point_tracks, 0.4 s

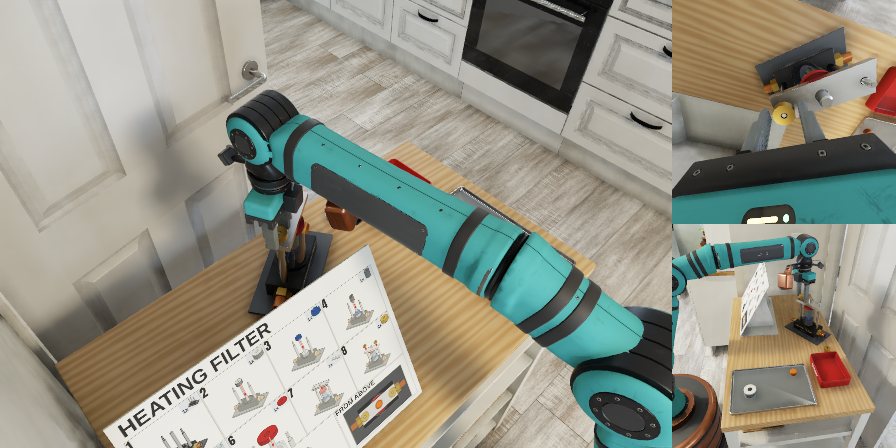R -98 14 925, 0 66 75, 34 -71 62, 38. Camera 893, 0 -66 -75
0: (270.7, 180.4, 0.835)
1: (270.2, 243.8, 0.907)
2: (284.0, 219.2, 0.943)

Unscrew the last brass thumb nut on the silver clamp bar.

0: (270.8, 180.2, 0.835)
1: (268.8, 243.2, 0.908)
2: (285.8, 219.8, 0.942)
